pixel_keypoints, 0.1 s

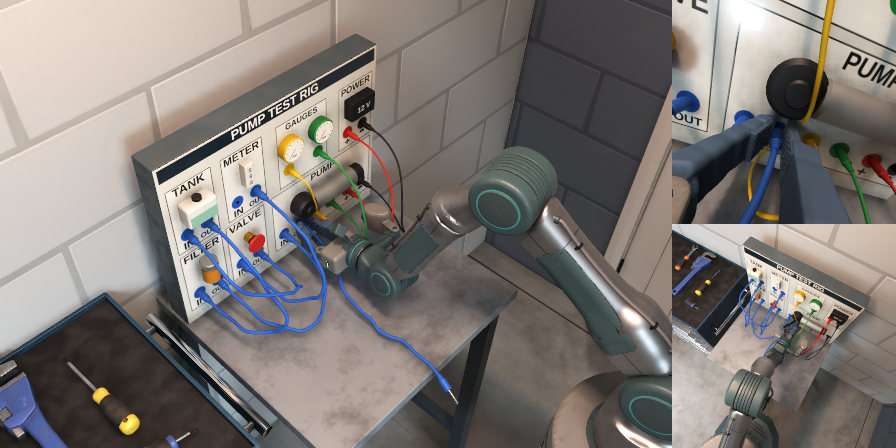R -62 -4 1545, -70 -41 58, 70 -54 46, 13. Base. Camera 2057, 0 -70 -71

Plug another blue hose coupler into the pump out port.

R512535499469502500475495496 B500500500
